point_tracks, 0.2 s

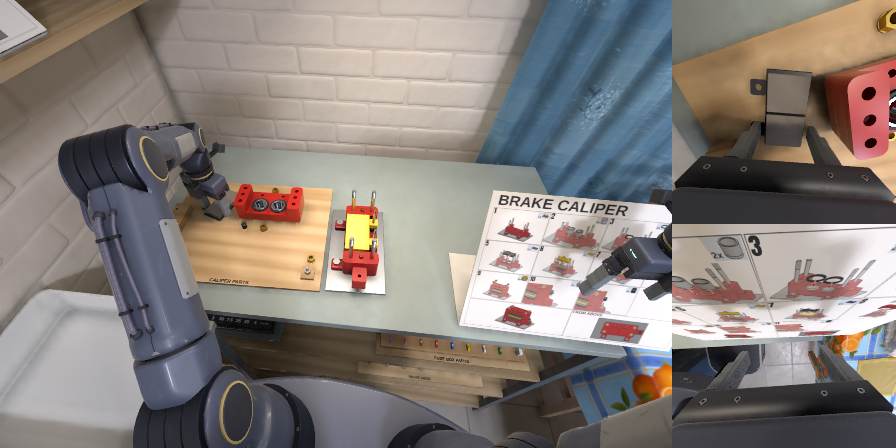R 494 115 515, 1 64 77, 100 6 -6, 100. L -337 -46 834, 0 64 77, 90 34 -28, 65. Base. Head 12 50. Camera 1461, 0 -64 -77
0: (681.5, 250.0, 0.422)
1: (583.4, 286.6, 0.518)
2: (656.0, 291.6, 0.511)
10: (200.4, 173.9, 0.742)
11: (227.2, 211.5, 0.822)
12: (203.6, 201.7, 0.846)
base: (0.000, 0.000, 0.000)
head: (0.203, 0.878)

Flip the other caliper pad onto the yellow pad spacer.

0: (681.4, 250.0, 0.422)
1: (583.4, 286.5, 0.518)
2: (655.9, 291.6, 0.512)
10: (200.3, 173.8, 0.742)
11: (221.6, 209.0, 0.828)
12: (209.1, 203.8, 0.841)
